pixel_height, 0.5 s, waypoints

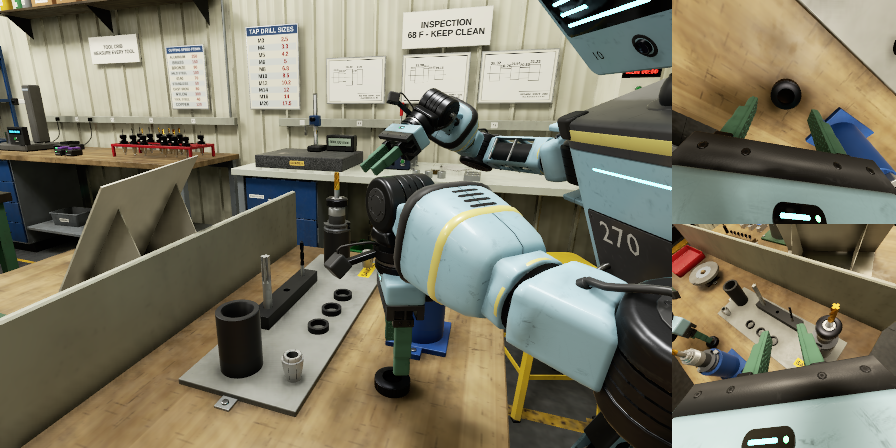R 77 131 863, -73 58 -35, -43 0 90, 36. L 84 326 486, 1 100 -1, -1 1 100, 71. Camera 393, 0 29 96, 100 0 0

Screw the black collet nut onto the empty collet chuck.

R371166262500500500500 L393364036
